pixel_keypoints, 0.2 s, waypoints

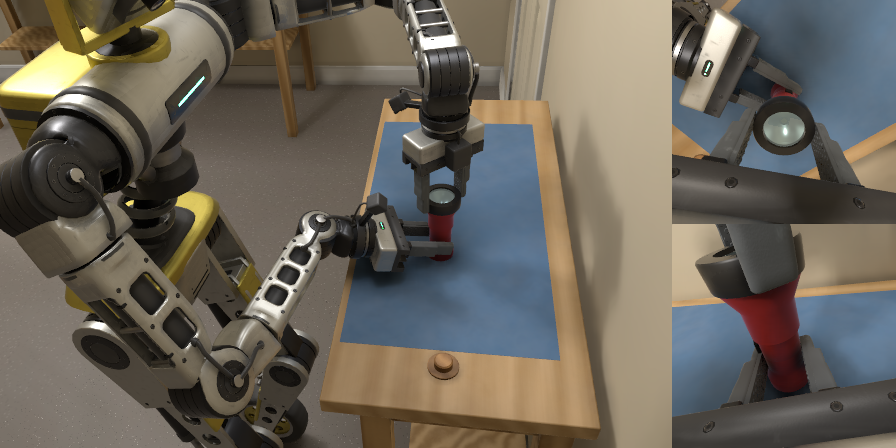R 171 25 1013, 97 3 24, 17 64 -75, 34. L 162 -43 954, 9 75 65, 87 -37 32, 58. Base. Camera 725, -8 -75 -65

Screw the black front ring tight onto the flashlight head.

R533519500601514488605527514 L606357501623447497585467505 B500500500
